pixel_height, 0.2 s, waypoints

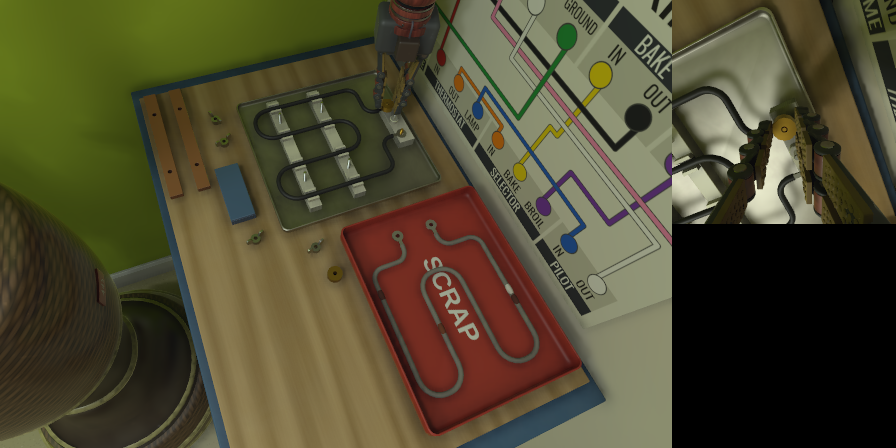R 138 586 556, 0 100 0, 100 0 -1, 22. Camera 651, 6 89 44, 100 -7 0

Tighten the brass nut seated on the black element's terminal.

R388097064500502500515
